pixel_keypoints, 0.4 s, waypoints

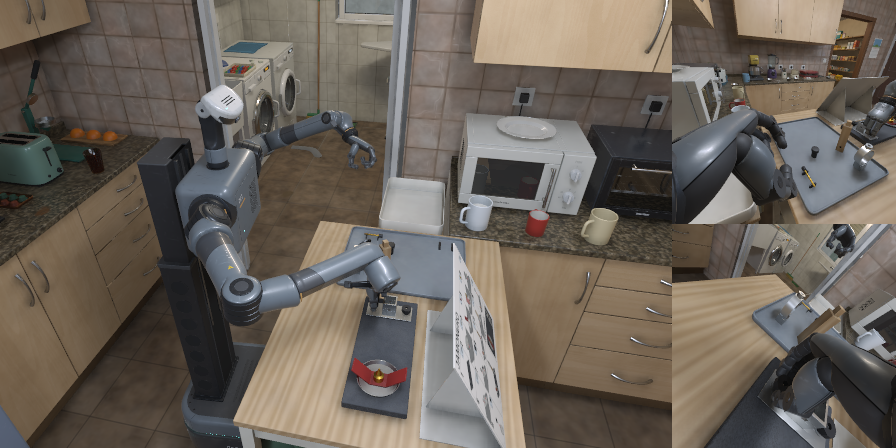R 110 232 1342, 0 83 55, 8 -55 83, 19, tips 16 29 123, 25 64 124, 6 65 125, -13 41 65. L 95 -202 1682, -9 99 -11, -95 -5 31, 12, tips 17 -26 108, 26 -66 109, 6 -44 74, -13 -40 66. Base. Camera 1005, 0 -83 -56

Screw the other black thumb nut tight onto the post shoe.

R538569500532622501540609500t502496501i500502500m500501500r500500501 L527371500521417499528417501t500500500i500500500m500500500r500500499 B500500500
